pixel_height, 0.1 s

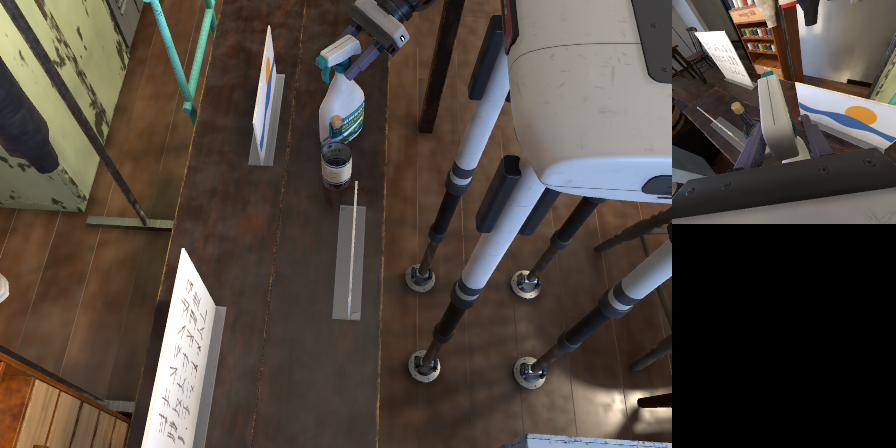R 11 832 760, -69 46 -56, -62 1 79, 46. Camera 1048, 0 89 46, 100 0 0

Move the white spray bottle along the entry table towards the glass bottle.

R341063216500500500517
